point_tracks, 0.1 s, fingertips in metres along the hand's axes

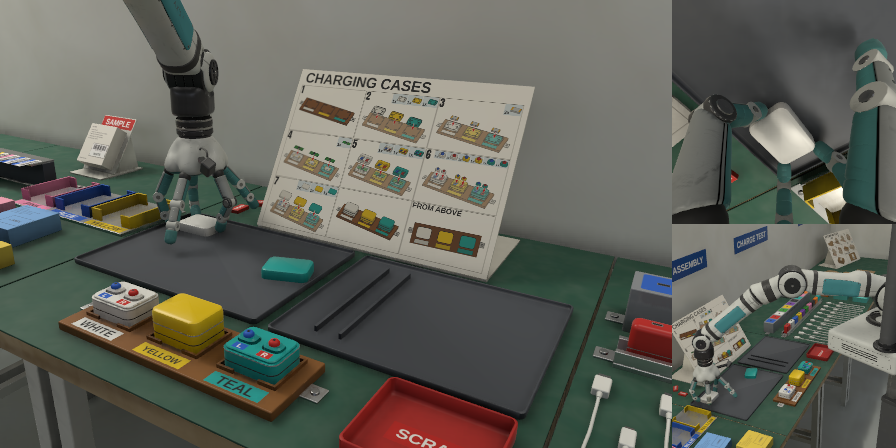R -236 -8 1016, -2 94 34, -86 -19 48, 72, tips 0 -43 146, 102 -34 138, 26 36 146, -26 36 147, -102 -33 138. Base. Camera 370, 2 -94 -35
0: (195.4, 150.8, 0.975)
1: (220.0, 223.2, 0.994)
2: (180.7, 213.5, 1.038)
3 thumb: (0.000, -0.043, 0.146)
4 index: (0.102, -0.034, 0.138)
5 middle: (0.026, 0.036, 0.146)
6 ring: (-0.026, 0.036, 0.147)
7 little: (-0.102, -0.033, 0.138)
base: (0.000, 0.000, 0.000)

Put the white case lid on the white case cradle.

0: (195.3, 148.2, 0.974)
1: (216.5, 219.9, 0.996)
2: (183.7, 211.8, 1.033)
3 thumb: (0.000, -0.039, 0.145)
5 middle: (0.024, 0.033, 0.146)
6 ring: (-0.024, 0.033, 0.146)
